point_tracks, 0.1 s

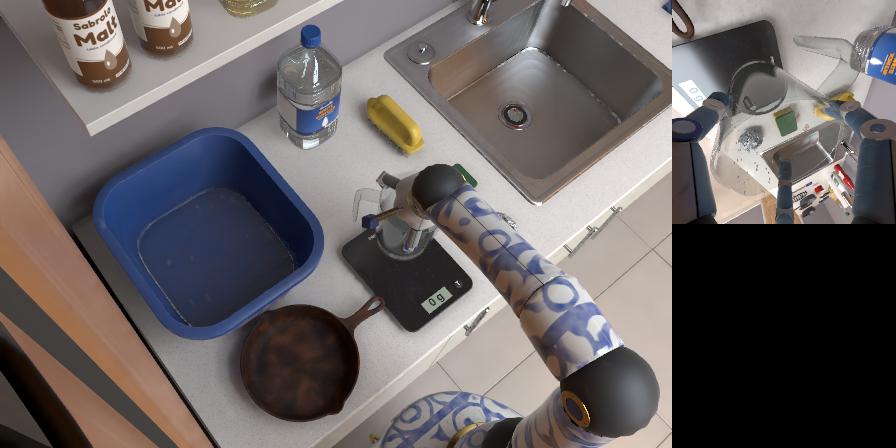R 131 -32 1137, -3 5 100, 13 -99 5, 112, tips 0 -74 147, 50 30 146, -51 31 146. Camera 1188, 6 -45 -89
0: (422.6, 198.6, 1.017)
1: (406.4, 242.5, 1.134)
2: (416.2, 166.6, 1.140)
3: (0.000, -0.074, 0.147)
4: (0.050, 0.030, 0.146)
5: (-0.051, 0.031, 0.146)

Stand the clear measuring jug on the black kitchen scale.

0: (423.2, 210.2, 1.050)
1: (408.7, 247.9, 1.166)
2: (417.0, 182.1, 1.172)
3: (0.000, -0.033, 0.147)
4: (0.004, 0.005, 0.132)
5: (-0.003, 0.007, 0.132)
